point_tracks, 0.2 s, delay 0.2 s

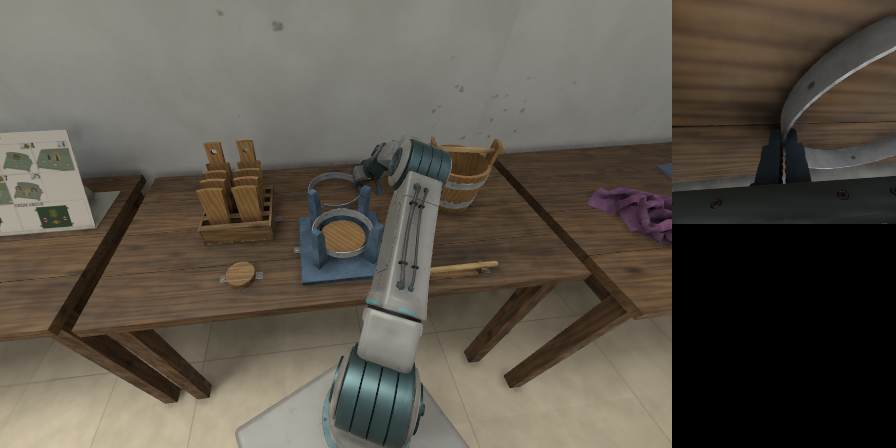R 86 -158 1078, -29 22 93, -92 20 -34, 3. Base. Camera 678, 0 -70 -71
0: (370.4, 169.2, 0.966)
1: (360.2, 181.2, 1.082)
2: (354.9, 182.1, 1.074)
base: (0.000, 0.000, 0.000)

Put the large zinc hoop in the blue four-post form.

0: (374.7, 155.6, 0.888)
1: (362.9, 170.1, 1.003)
2: (357.9, 170.9, 0.997)
